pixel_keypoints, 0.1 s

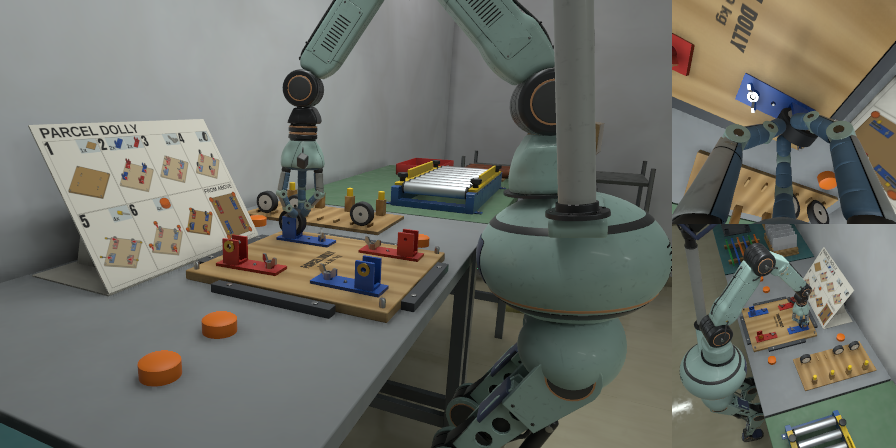R -74 -29 1067, -3 97 22, -90 -13 42, 12, tips 0 -6 145, 16 8 146, -16 9 146. Base. Camera 1114, 2 -97 -24

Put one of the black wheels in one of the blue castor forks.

R466395500473480499457477501t500498500i501501500m499501500 B500500500
